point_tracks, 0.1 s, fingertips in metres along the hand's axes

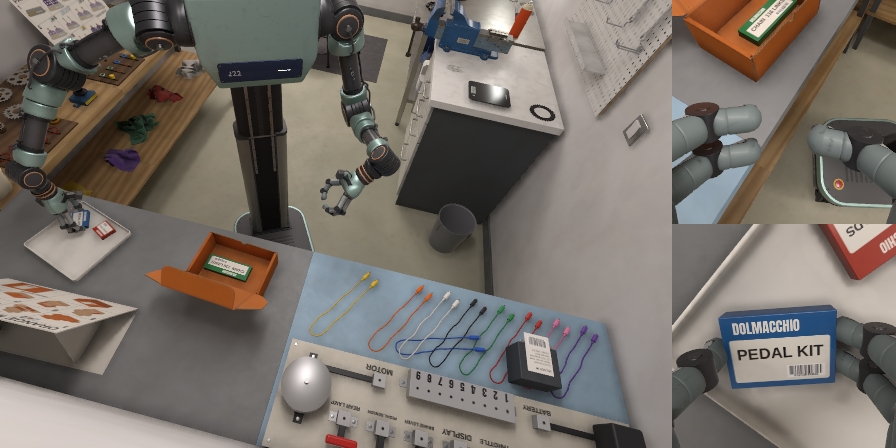R -887 -16 1160, 0 53 85, 28 81 -51, 65, tips 0 -44 145, 12 38 147, -12 38 146. L -39 -62 1060, -77 52 36, -28 -79 54, 26, tips 0 22 129, 12 -21 131, -12 -21 131. Base. Camera 1914, 10 -55 -83
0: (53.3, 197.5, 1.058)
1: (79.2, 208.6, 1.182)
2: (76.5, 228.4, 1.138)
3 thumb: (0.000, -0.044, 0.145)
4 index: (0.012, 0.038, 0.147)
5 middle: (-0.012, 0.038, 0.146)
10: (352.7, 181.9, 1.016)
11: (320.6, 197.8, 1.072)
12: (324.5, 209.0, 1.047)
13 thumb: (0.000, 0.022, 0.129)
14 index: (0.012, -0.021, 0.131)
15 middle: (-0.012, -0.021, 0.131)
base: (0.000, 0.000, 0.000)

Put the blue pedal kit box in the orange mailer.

0: (50.0, 195.0, 1.034)
1: (76.6, 208.2, 1.154)
2: (74.3, 224.8, 1.118)
3 thumb: (0.000, -0.028, 0.144)
4 index: (0.012, 0.024, 0.145)
5 middle: (-0.012, 0.026, 0.144)
10: (352.7, 181.8, 1.016)
11: (320.6, 197.8, 1.072)
12: (324.4, 208.9, 1.047)
13 thumb: (0.000, 0.023, 0.130)
base: (0.000, 0.000, 0.001)
